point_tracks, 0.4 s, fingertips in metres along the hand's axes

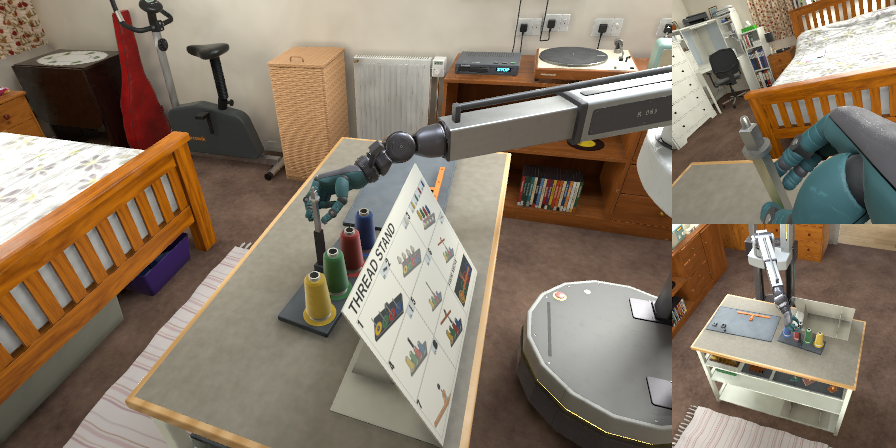R -38 -17 929, -34 91 -25, -90 -24 35, 19, tips 15 31 121, 24 65 123, 6 65 123, -8 30 76, -18 32 68. Base. Camera 703, -8 -80 -59
0: (336.4, 165.7, 0.959)
1: (325.4, 217.0, 0.923)
2: (309.0, 212.6, 0.936)
3 thumb: (0.015, 0.031, 0.121)
4 index: (0.024, 0.065, 0.123)
5 middle: (0.006, 0.065, 0.123)
6 ring: (-0.008, 0.030, 0.076)
7 little: (-0.018, 0.032, 0.068)
base: (0.000, 0.000, 0.000)

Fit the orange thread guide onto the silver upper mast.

0: (339.9, 157.2, 0.965)
1: (329.0, 207.9, 0.928)
2: (312.6, 203.6, 0.943)
3 thumb: (0.015, 0.029, 0.122)
4 index: (0.024, 0.066, 0.123)
5 middle: (0.006, 0.066, 0.123)
6 ring: (-0.008, 0.031, 0.078)
7 little: (-0.018, 0.033, 0.071)
